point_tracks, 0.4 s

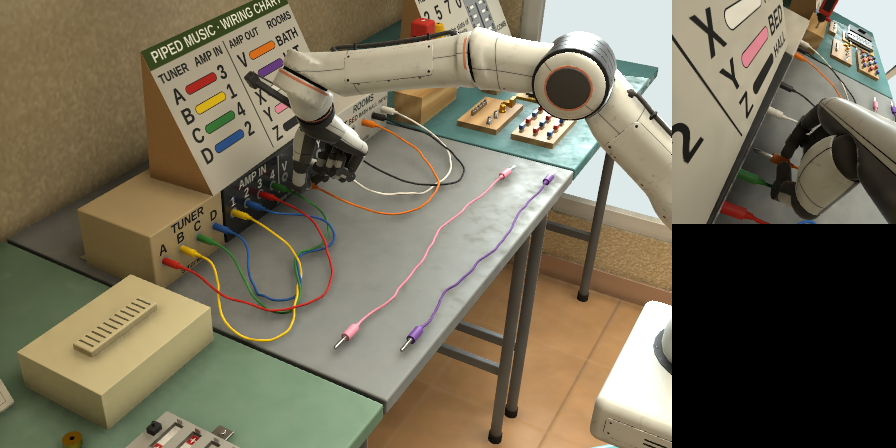R -50 -63 1554, -24 83 49, 58 -28 76, 0, tips 24 55 154, 26 83 156, 9 64 89, -14 61 80, -31 59 73. Base. Camera 800, 0 -85 -52
0: (323.6, 131.8, 1.495)
1: (305.0, 190.5, 1.546)
2: (311.5, 187.8, 1.562)
3: (0.024, 0.055, 0.154)
4: (0.026, 0.083, 0.156)
5: (0.009, 0.064, 0.089)
6: (-0.014, 0.061, 0.080)
7: (-0.031, 0.059, 0.073)
base: (0.000, 0.000, 0.000)

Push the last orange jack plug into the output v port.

0: (320.2, 130.8, 1.499)
1: (301.3, 189.3, 1.551)
2: (307.9, 186.5, 1.566)
3: (0.026, 0.066, 0.149)
4: (0.027, 0.073, 0.151)
5: (0.009, 0.063, 0.090)
6: (-0.014, 0.062, 0.080)
7: (-0.030, 0.059, 0.073)
